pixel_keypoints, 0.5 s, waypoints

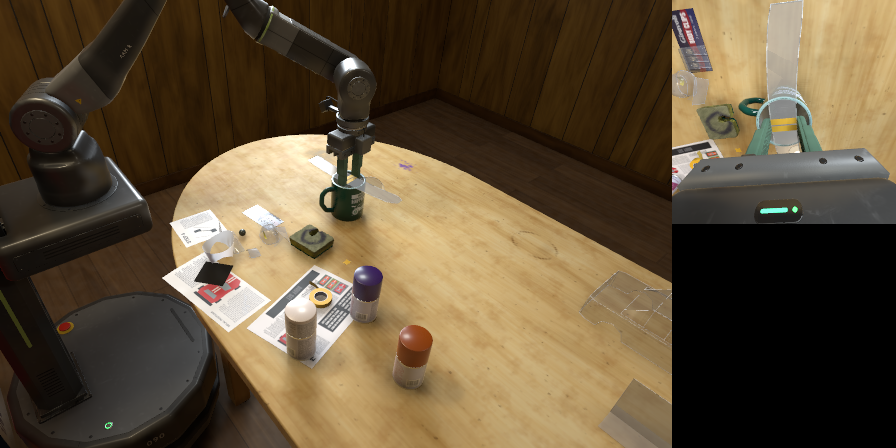R 30 -110 1085, -3 79 61, 68 -42 59, 36. Camera 680, 3 -79 -61

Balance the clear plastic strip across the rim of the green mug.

R515355498503433496521418500
